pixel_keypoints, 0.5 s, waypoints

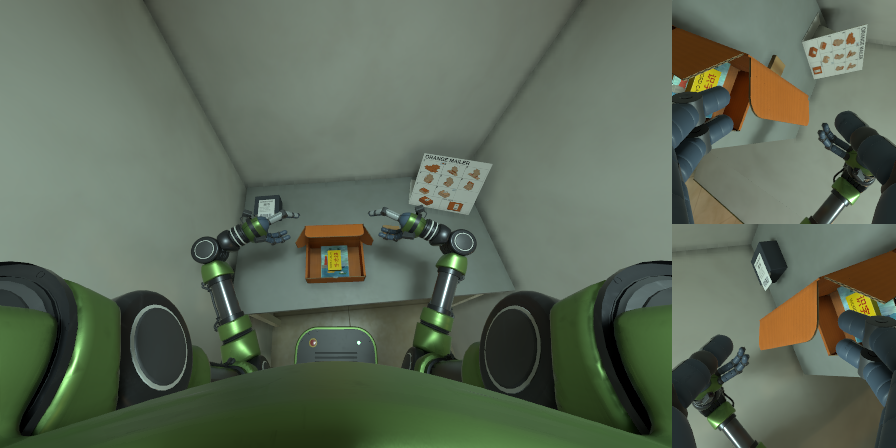R 141 -2 738, -73 -6 68, 49 64 59, 77, tips 0 -47 146, 12 47 147, -12 47 147. L -152 6 732, 70 -10 71, 48 -67 -57, 76, tips 0 47 145, 12 -47 147, -12 -46 147. Base. Head 0 60. Camera 1744, 0 -50 -87

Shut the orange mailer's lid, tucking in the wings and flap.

R565498607528499584540511584t500499500i500500500m500500500 L428505609467501581455516589t500500500i500500500m500499500
